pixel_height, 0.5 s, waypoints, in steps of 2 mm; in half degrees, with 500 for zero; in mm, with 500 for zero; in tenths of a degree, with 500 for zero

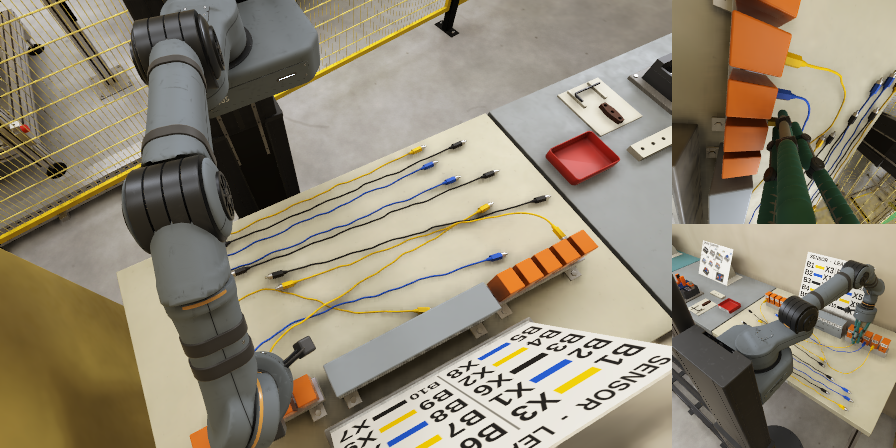R -151 748 67, -10 97 22, -99 -13 10, 19. Base. Camera 1683, -3 89 45, 100 4 0

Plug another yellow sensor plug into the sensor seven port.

R268370467501500500515 B500500500
